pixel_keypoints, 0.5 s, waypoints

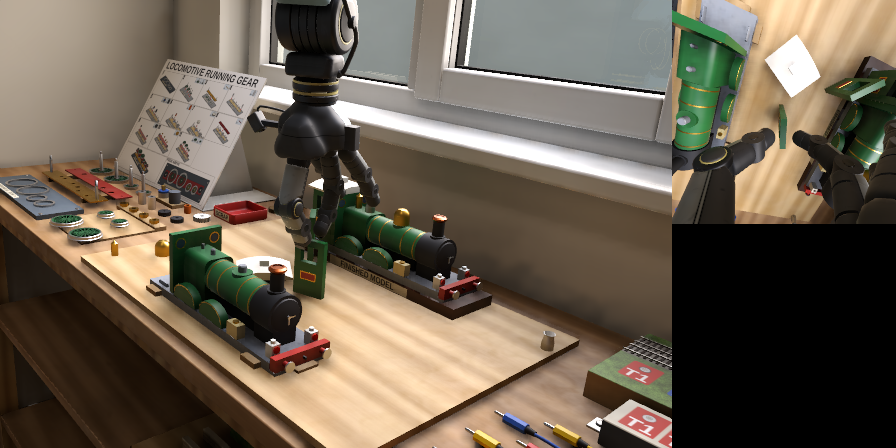R -33 4 912, -4 93 37, 51 -30 81, 22, tips 0 -24 176, 30 124 157, 0 22 178, -30 124 157. Camera 397, 7 -95 -30

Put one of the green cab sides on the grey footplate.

R476394505468523509481511501t500504500i500500500m500495500r500500500
